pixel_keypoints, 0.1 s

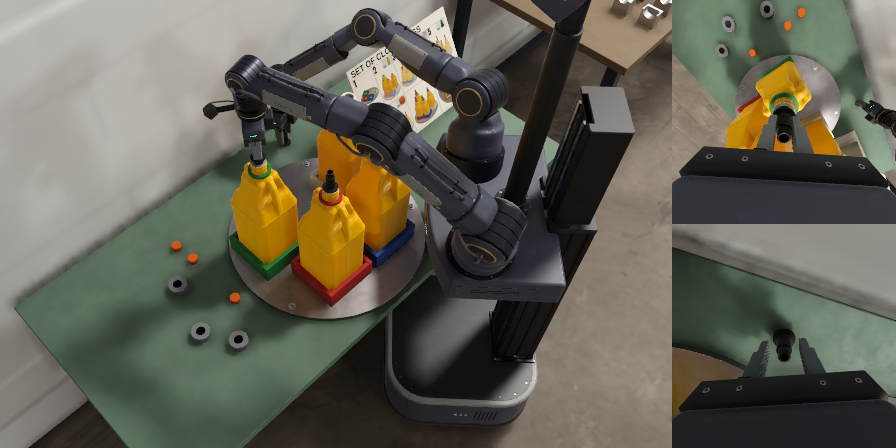R -158 -273 2155, 1 58 81, 40 -74 53, 42. L -181 -170 1617, 1 58 81, -13 -81 58, 20. Base. Camera 1620, 0 -58 -81

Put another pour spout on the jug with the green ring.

R445328504443379503452359503 L415336502420385499421396506 B500500500
